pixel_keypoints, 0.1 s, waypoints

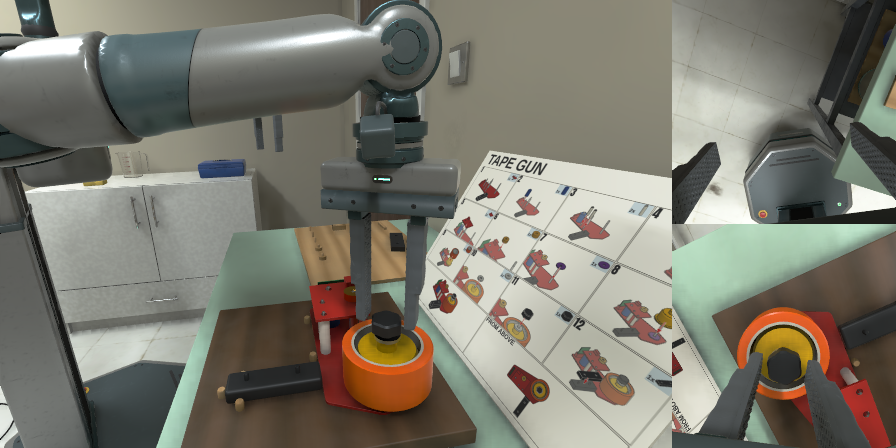R 57 96 386, 3 95 30, -92 -9 38, 42. L -224 -259 1165, 3 95 30, 60 22 -77, 128. Base. Camera 334, -3 -95 -30

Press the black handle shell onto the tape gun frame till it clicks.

R555418749576549734532541722 L430328501443386500423382500 B499500500
